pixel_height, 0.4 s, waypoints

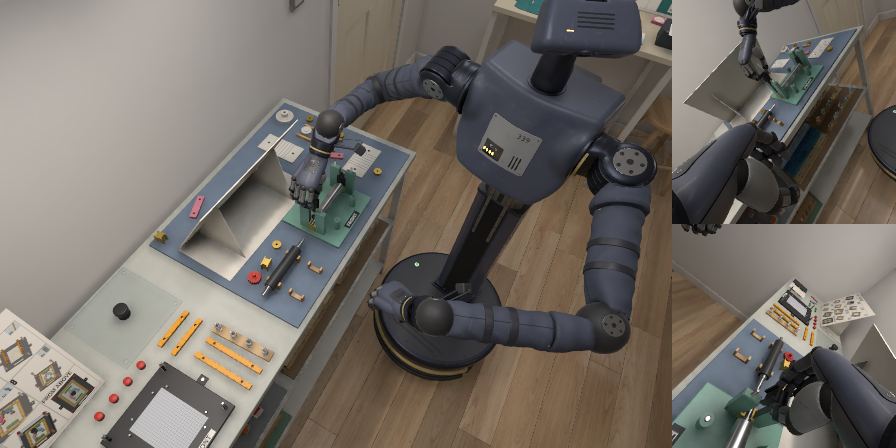R -30 1031 801, -3 100 -6, -49 -7 -87, 16, tips 15 30 124, 21 61 126, 4 61 126, -11 65 123, -29 71 111. L 172 1009 464, 0 100 3, 55 2 -83, 34, tips 15 -23 125, 21 -72 126, 4 -71 125, -12 -72 122, -27 -74 110. Base. Camera 1194, 3 82 57, 100 -4 0

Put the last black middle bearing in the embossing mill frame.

R311201159504498499485t501510497i500493498m499495498r500501501l500502500 L393309186500500500500i500500500m500500500r500500500l500500500 B500500501
